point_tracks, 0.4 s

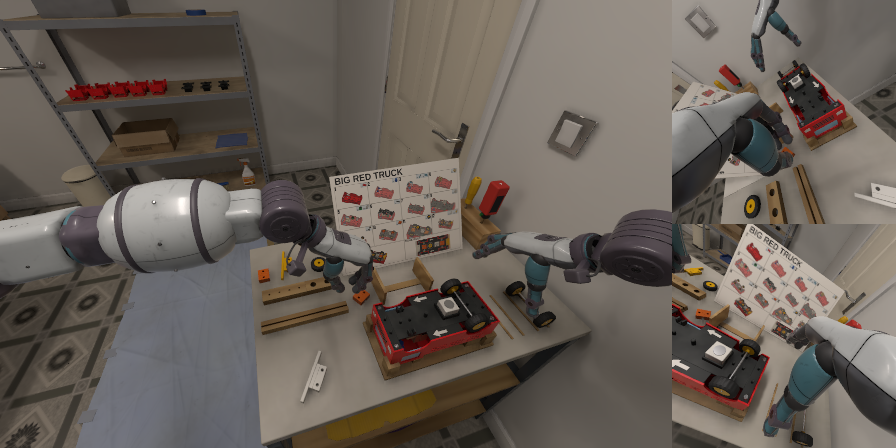R 378 127 606, -5 75 66, -26 -65 71, 119, tips 18 -19 150, 32 141 149, 6 143 152. L 27 138 615, 0 75 66, -96 19 -22, 13, tips 21 -41 153, 34 -75 154, 9 -75 154. Base. Camera 664, 0 -76 -66
0: (531.9, 242.0, 0.526)
1: (527.6, 306.4, 0.556)
2: (483.3, 256.7, 0.655)
3: (0.018, -0.019, 0.150)
4: (0.032, 0.141, 0.149)
5: (0.006, 0.143, 0.152)
10: (348.6, 246.8, 0.536)
11: (339.8, 285.2, 0.611)
12: (353.6, 281.8, 0.618)
13: (0.021, -0.041, 0.153)
14: (0.034, -0.075, 0.154)
15: (0.009, -0.075, 0.154)
base: (0.000, 0.000, 0.000)

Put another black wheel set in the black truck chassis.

0: (557.1, 250.6, 0.569)
1: (559.0, 307.6, 0.603)
2: (513.1, 260.9, 0.702)
3: (0.018, -0.019, 0.149)
5: (0.006, 0.144, 0.152)
10: (348.6, 246.7, 0.536)
11: (339.8, 285.1, 0.611)
12: (353.7, 281.7, 0.619)
